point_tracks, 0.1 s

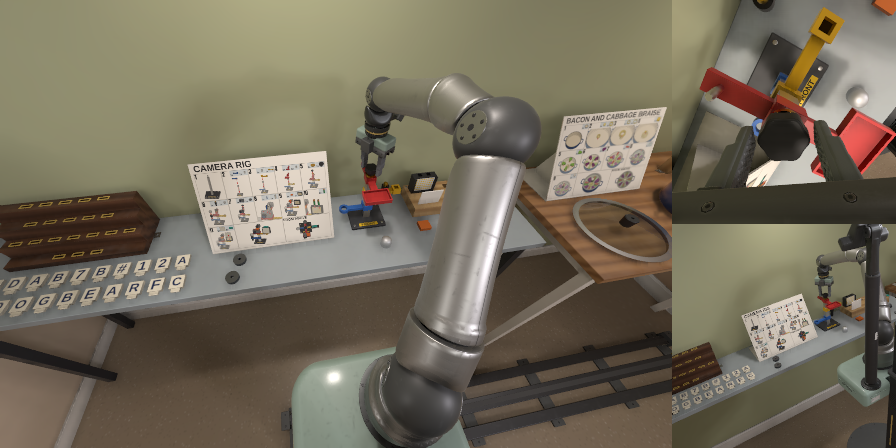R 113 -178 788, 0 64 77, 69 56 -47, 50. Base. Camera 721, 0 -64 -76
0: (375.2, 131.8, 0.696)
1: (362.4, 161.9, 0.805)
2: (379.0, 171.9, 0.772)
base: (0.000, 0.000, 0.000)

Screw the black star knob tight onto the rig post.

0: (375.3, 131.6, 0.697)
1: (359.9, 164.4, 0.796)
2: (381.3, 169.0, 0.781)
